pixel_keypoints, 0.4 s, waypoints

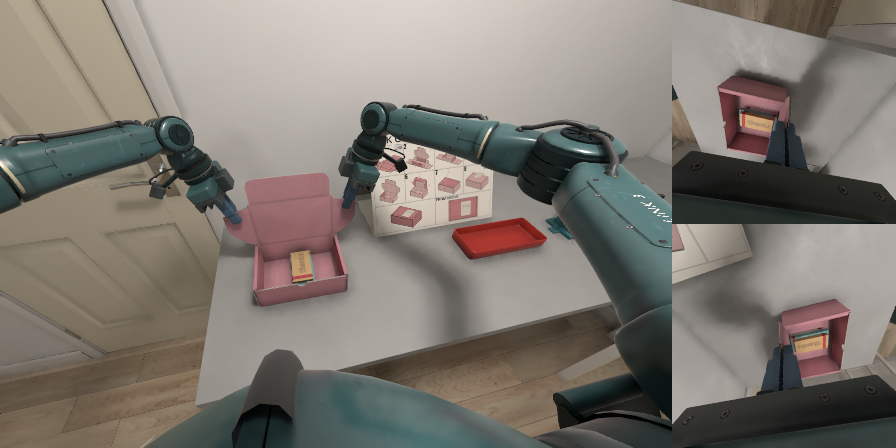R 26 -54 611, -30 74 60, 20 67 -72, 2. L -235 -16 573, 28 66 69, -20 -66 72, 2. Base. Head -11 43. Camera 557, 0 -73 -68

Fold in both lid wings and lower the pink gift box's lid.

R528405489509465491510470500 L365430488399487490399493499 B500500500 E501499
